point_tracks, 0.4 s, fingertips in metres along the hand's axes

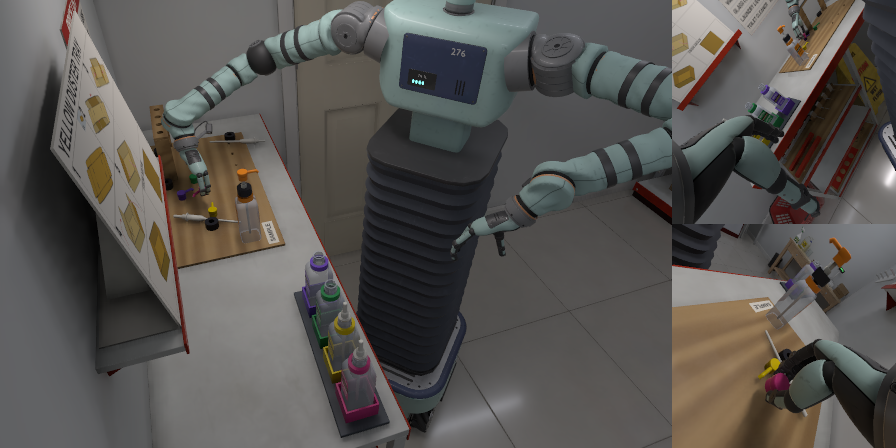R -366 -97 1356, -1 76 65, 46 58 -67, 16, tips 13 23 105, 19 53 105, 4 52 105. L 293 59 1009, -1 76 65, 100 -2 4, 81, tips 13 10 103, 18 -89 104, 3 -90 105. Base. Camera 879, 1 -76 -65
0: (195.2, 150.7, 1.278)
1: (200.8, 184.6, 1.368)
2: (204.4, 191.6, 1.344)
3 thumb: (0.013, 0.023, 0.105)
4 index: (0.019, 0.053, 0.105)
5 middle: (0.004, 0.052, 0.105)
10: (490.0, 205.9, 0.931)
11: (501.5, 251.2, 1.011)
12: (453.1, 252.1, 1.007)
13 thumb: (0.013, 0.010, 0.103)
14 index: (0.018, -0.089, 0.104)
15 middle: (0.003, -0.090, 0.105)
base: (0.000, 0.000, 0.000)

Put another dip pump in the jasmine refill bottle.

0: (199.7, 148.8, 1.287)
1: (204.9, 184.2, 1.370)
2: (209.2, 187.5, 1.359)
3 thumb: (0.014, 0.035, 0.102)
4 index: (0.018, 0.045, 0.103)
5 middle: (0.004, 0.049, 0.104)
10: (490.2, 205.9, 0.931)
11: (501.7, 251.2, 1.011)
12: (453.3, 252.1, 1.007)
